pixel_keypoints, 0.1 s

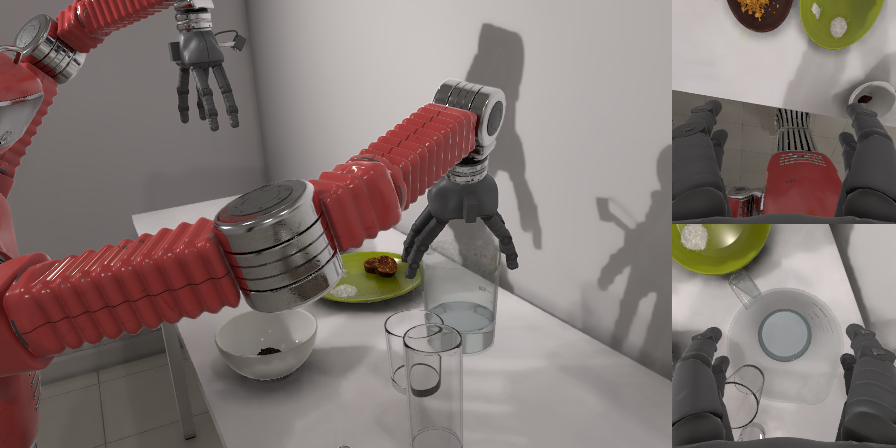R 181 50 889, 7 80 60, 100 -9 0, 126, tips 18 -74 147, 18 74 147, -18 74 147, -18 -74 147. L -228 -189 1076, 8 95 32, 54 23 -81, 126, tips 18 74 147, 18 -74 147, -18 -74 147, -18 74 147. Camera 483, -8 -94 -32

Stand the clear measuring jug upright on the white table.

R625441495t500501500i500500500m500500500r500500500 L362237500
